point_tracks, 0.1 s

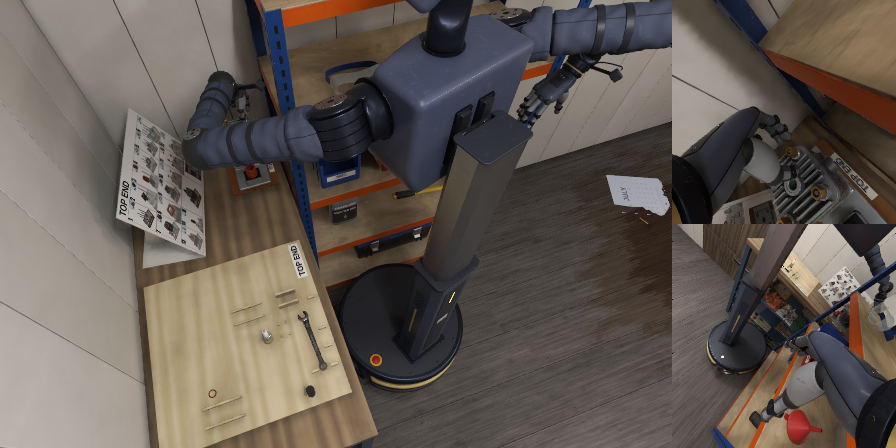R 609 -314 1254, 3 55 83, -88 41 -24, 96, tips 15 -12 123, 21 106 124, 4 106 125, -13 107 122, -28 104 102. L -298 -361 1382, 3 55 83, 8 83 -55, 39, tips 15 -14 125, 24 -68 126, 6 -68 126, -10 -40 65, -22 -39 59. Base. Camera 1135, -4 -55 -83
0: (557.7, 82.7, 1.154)
1: (556.2, 109.6, 1.268)
2: (526.1, 123.4, 1.240)
3: (0.015, -0.012, 0.123)
4: (0.021, 0.106, 0.124)
5: (0.004, 0.106, 0.125)
6: (-0.013, 0.107, 0.122)
7: (-0.028, 0.104, 0.102)
10: (234.7, 81.3, 1.282)
11: (242.8, 118.2, 1.366)
12: (243.6, 105.7, 1.398)
13: (0.015, -0.014, 0.125)
14: (0.024, -0.068, 0.126)
15: (0.006, -0.068, 0.126)
16: (-0.010, -0.040, 0.065)
17: (-0.022, -0.039, 0.059)
base: (0.000, 0.000, 0.000)

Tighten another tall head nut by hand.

0: (557.3, 82.3, 1.155)
1: (555.9, 109.2, 1.268)
2: (525.8, 123.1, 1.241)
10: (234.5, 81.1, 1.283)
11: (242.6, 117.7, 1.368)
12: (243.3, 105.8, 1.399)
13: (0.015, -0.020, 0.125)
14: (0.024, -0.068, 0.125)
15: (0.005, -0.068, 0.126)
16: (-0.010, -0.040, 0.066)
